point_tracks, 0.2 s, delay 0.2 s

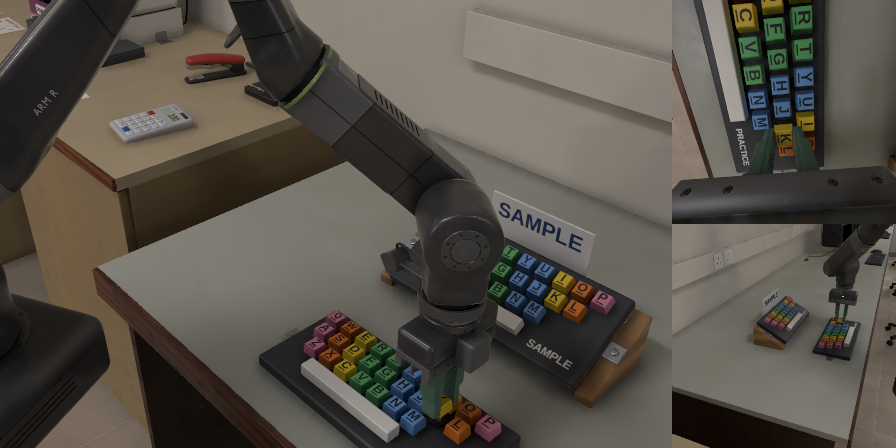R 117 197 814, 0 85 53, 74 -35 57, 20. Base. Camera 654, 0 -85 -53
0: (448.7, 314.3, 0.751)
1: (427.6, 406.9, 0.803)
2: (451.1, 389.3, 0.826)
base: (0.000, 0.000, 0.000)

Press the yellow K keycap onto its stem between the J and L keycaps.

0: (448.8, 320.1, 0.755)
1: (423.2, 415.5, 0.802)
2: (454.7, 390.9, 0.834)
